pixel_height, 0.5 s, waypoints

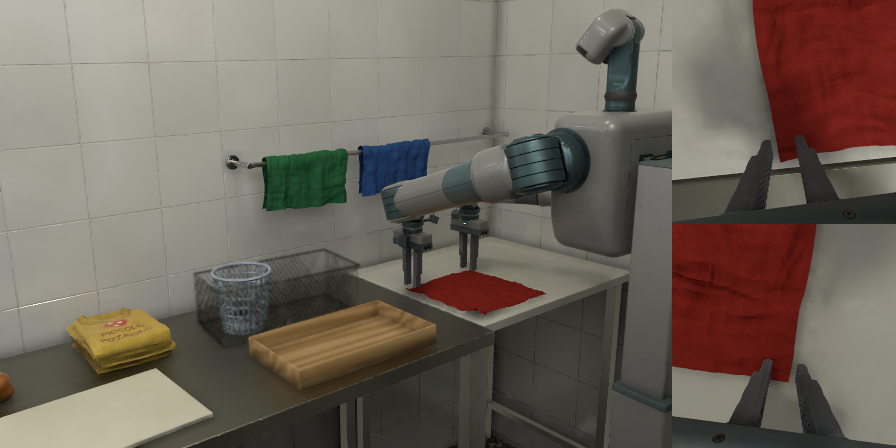R 437 682 2159, 0 100 0, -62 0 78, 31. L 226 680 1990, 0 100 0, 62 0 -78, 30. Base. Camera 710, -1 24 97, 100 2 0

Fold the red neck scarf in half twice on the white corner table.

R467269010500500500500 L411287011500500500500 B500500500
